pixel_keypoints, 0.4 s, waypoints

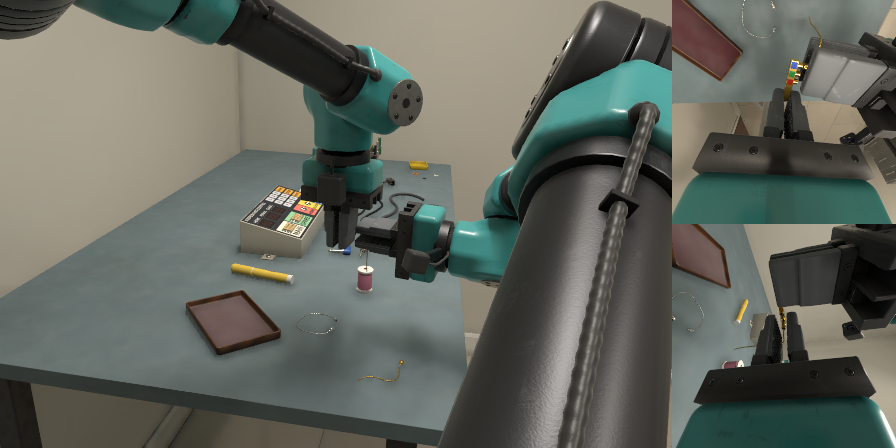R 44 13 758, -93 -16 34, 1 -92 -38, 11. L 7 15 722, -2 94 34, 93 15 -34, 6. Camera 437, 4 -94 -34

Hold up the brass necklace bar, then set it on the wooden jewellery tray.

R614534500532521505529503495 L506384500511518501497513499
